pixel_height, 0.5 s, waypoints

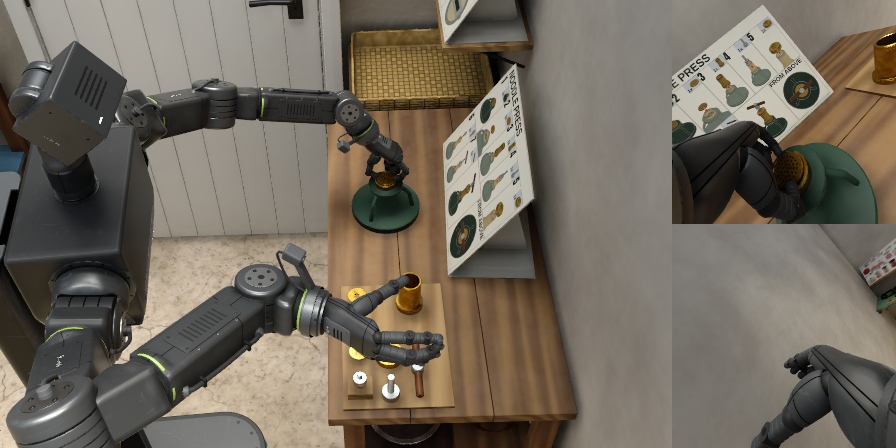R 69 847 578, 94 4 35, 35 -2 -94, 81, tips 13 -10 103, 18 89 104, 3 90 105, -11 90 102, -24 88 86. L 63 1372 1305, -3 99 -11, -98 -1 19, 22, tips 14 -15 91, 14 -62 91, 6 -37 57, -8 -35 51, -18 -34 46. Base. Camera 1473, -3 76 65, 100 4 0

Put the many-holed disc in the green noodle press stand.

R417311626 L386178101500500500503t500503500i500498500m500500501r500501501l500500500 B500500500
